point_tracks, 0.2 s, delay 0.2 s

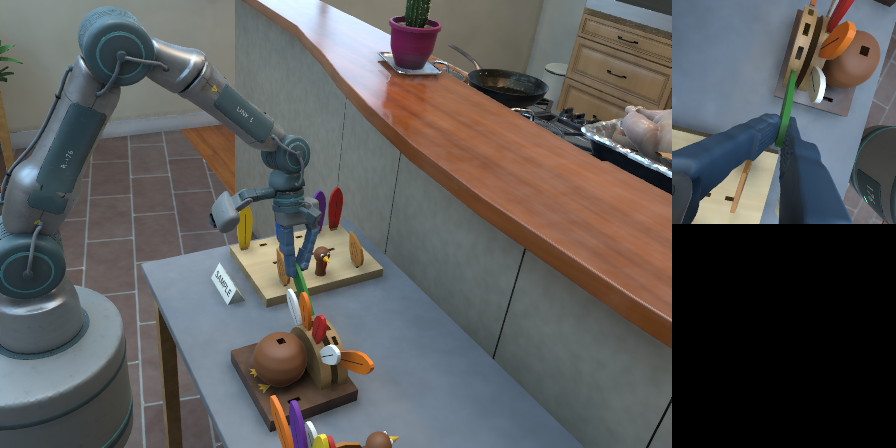R -89 97 1296, 5 96 28, -87 17 -46, 7. Base. Camera 912, 9 -85 -52
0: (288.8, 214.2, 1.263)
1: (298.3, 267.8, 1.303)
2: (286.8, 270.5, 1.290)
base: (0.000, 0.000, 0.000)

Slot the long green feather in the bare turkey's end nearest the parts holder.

0: (289.9, 217.5, 1.261)
1: (298.0, 271.5, 1.299)
2: (289.4, 273.5, 1.290)
